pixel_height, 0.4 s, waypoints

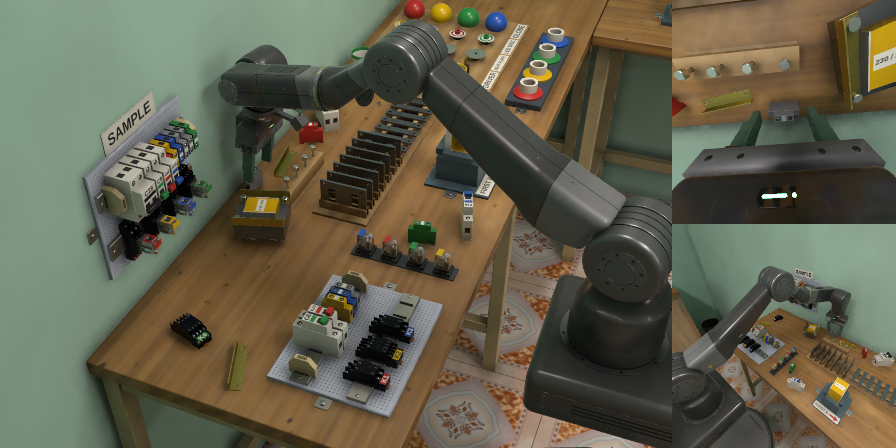R -188 994 1421, -13 99 5, -41 0 -91, 66. Base. Camera 1058, -2 63 78, 100 3 0

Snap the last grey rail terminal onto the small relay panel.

R256181022 B500500500
